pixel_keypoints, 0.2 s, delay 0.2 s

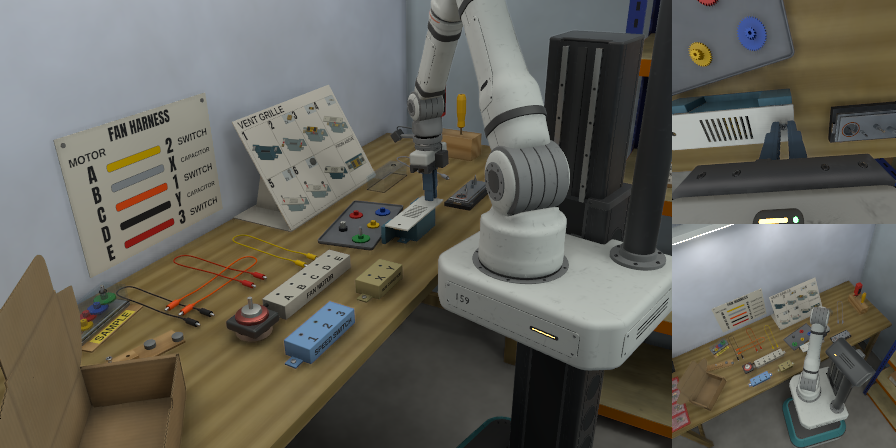R 234 -73 1507, 11 91 39, 55 -38 74, 10. Base. Camera 650, -6 -90 -42

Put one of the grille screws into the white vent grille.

R590384500589458497597450502 B500500500
